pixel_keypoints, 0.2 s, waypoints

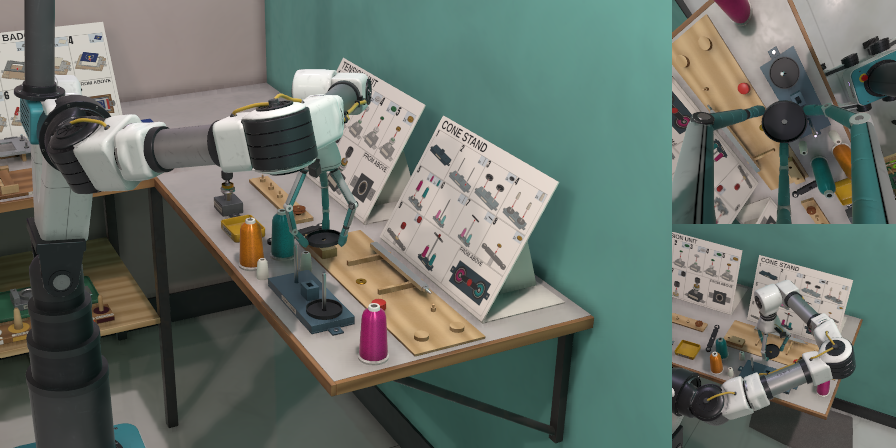R -23 24 2110, 6 91 40, -83 -18 53, 65, tips 0 -39 199, 34 20 199, -34 19 199. Base. Camera 1037, 0 -91 -41

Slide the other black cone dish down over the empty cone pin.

R462423518479514522448503515t500505499i493495498m507496498 B500500500
